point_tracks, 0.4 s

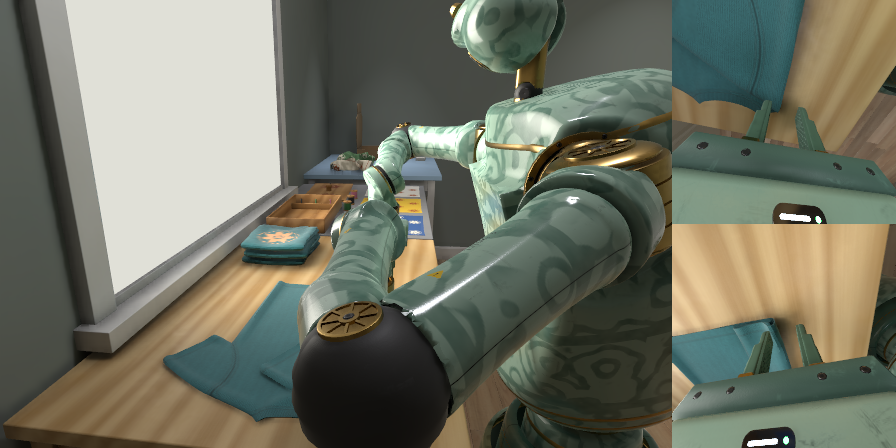R 98 109 960, -1 96 28, 99 6 -15, 34. L 37 214 592, -1 96 28, 99 5 -14, 34. Base. Camera 419, -1 -96 -27
0: (381.3, 220.0, 0.926)
1: (366.9, 271.0, 0.964)
2: (391.3, 272.8, 0.956)
10: (365.1, 299.6, 0.558)
11: (382.2, 381.2, 0.588)
12: (342.7, 377.0, 0.596)
base: (0.000, 0.000, 0.000)

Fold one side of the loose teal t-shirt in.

0: (372.2, 209.5, 0.921)
1: (357.8, 261.2, 0.960)
2: (384.5, 262.8, 0.951)
10: (350.3, 280.1, 0.560)
11: (371.3, 362.4, 0.589)
12: (329.2, 358.9, 0.598)
